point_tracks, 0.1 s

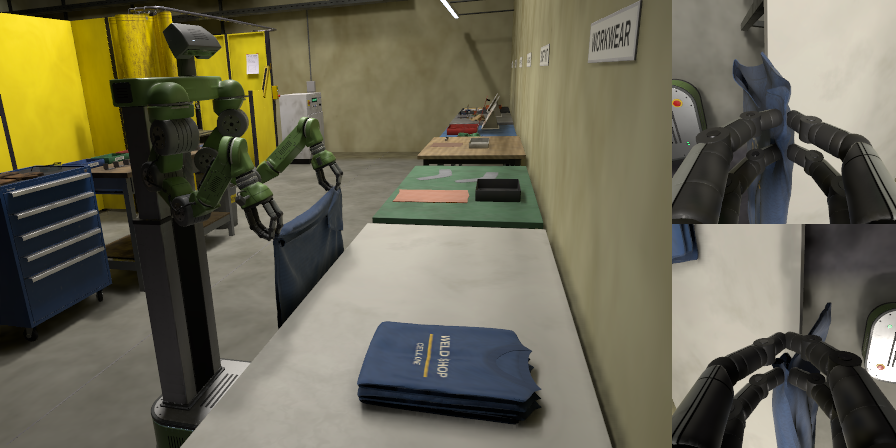R -182 25 1440, 41 90 15, -87 33 37, 0, tips 18 -3 147, 18 6 148, -18 10 146, -18 -6 147. L -5 -145 1995, 41 90 15, 87 -33 -37, 1, tips 17 8 146, 18 -9 145, -18 -8 147, -18 10 146. Base. Camera 1448, -5 -96 -28
0: (252.9, 193.6, 1.422)
1: (274.1, 230.7, 1.436)
2: (268.3, 233.0, 1.444)
3: (0.018, -0.003, 0.147)
4: (0.018, 0.006, 0.148)
5: (-0.018, 0.010, 0.146)
6: (-0.018, -0.006, 0.147)
10: (321.3, 158.3, 1.977)
11: (336.1, 185.4, 1.991)
12: (331.5, 187.2, 1.999)
13: (0.017, 0.008, 0.146)
14: (0.018, -0.009, 0.145)
15: (-0.018, -0.008, 0.147)
16: (-0.018, 0.010, 0.146)
base: (0.000, 0.000, 0.000)

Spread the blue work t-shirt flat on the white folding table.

0: (253.6, 200.7, 1.428)
1: (274.7, 237.6, 1.442)
2: (269.0, 239.9, 1.449)
3: (0.018, 0.023, 0.130)
4: (0.018, -0.032, 0.121)
5: (-0.018, -0.023, 0.125)
6: (-0.018, 0.029, 0.123)
10: (321.4, 163.5, 1.984)
11: (336.1, 190.4, 1.998)
12: (331.7, 192.2, 2.006)
13: (0.018, -0.016, 0.132)
14: (0.018, 0.024, 0.125)
15: (-0.018, 0.027, 0.123)
16: (-0.018, -0.026, 0.124)
